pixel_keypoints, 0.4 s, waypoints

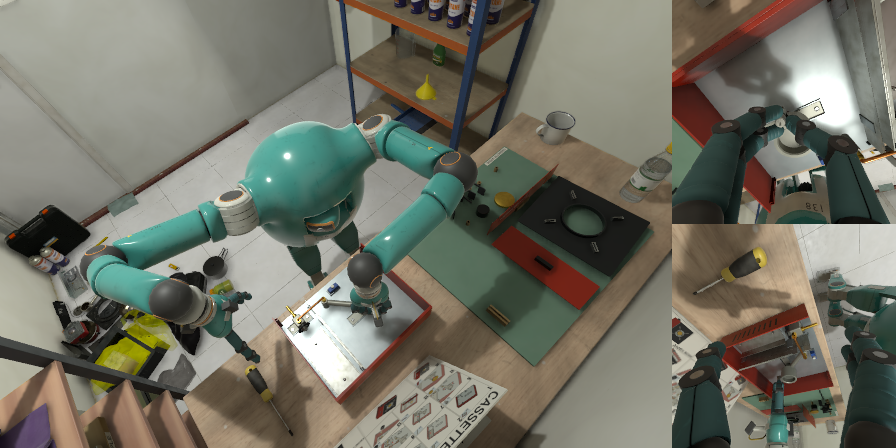R -203 237 805, 38 44 81, -32 -76 56, 126, tips 0 -75 145, 12 74 147, -12 74 147. L 93 220 896, 15 54 83, -97 24 2, 0, tips 0 9 145, 12 -9 146, -12 -7 146. Base. Camera 972, -13 -54 -83

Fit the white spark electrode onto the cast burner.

Rt500500500i500500500m500500500 L532599500528628500542623500t500507501i500493501m500492501 B500500500
